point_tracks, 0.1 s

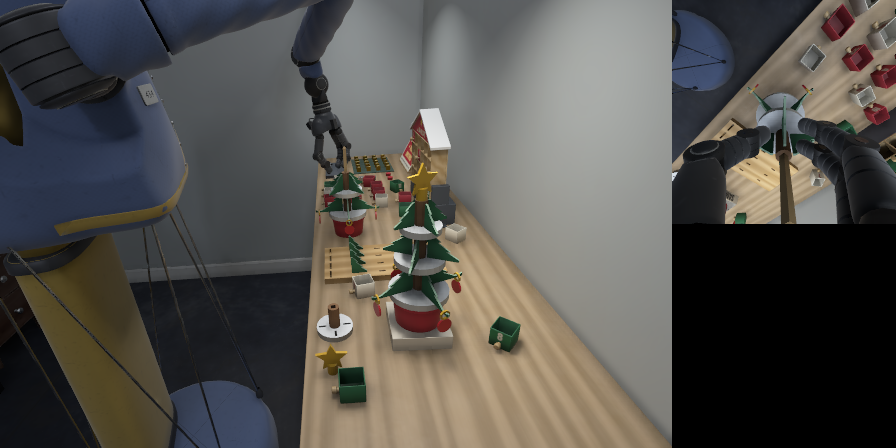R -4 -202 1283, 22 91 36, 71 -40 58, 34, tips 0 -29 176, 15 27 178, -15 27 178. Base. Camera 611, -6 -90 -43
0: (325.7, 128.9, 1.239)
1: (328.1, 166.4, 1.267)
2: (339.2, 161.5, 1.298)
3: (0.000, -0.029, 0.176)
4: (0.015, 0.027, 0.178)
5: (-0.015, 0.027, 0.178)
base: (0.000, 0.000, 0.000)

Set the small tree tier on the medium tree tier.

0: (321.5, 126.4, 1.223)
1: (325.6, 164.4, 1.249)
2: (335.2, 159.1, 1.286)
4: (0.015, 0.028, 0.178)
5: (-0.015, 0.028, 0.178)
